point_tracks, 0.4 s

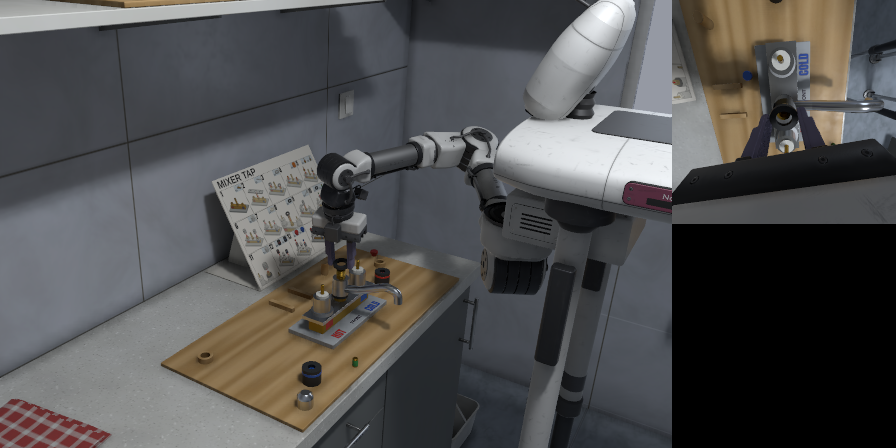R 12 83 1458, 5 85 52, 92 17 -36, 37. Base. Camera 801, 3 -92 -39
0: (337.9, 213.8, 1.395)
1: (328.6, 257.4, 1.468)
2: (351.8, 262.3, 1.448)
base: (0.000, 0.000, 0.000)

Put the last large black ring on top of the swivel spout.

0: (337.4, 215.3, 1.396)
1: (335.4, 260.3, 1.462)
2: (343.7, 262.1, 1.455)
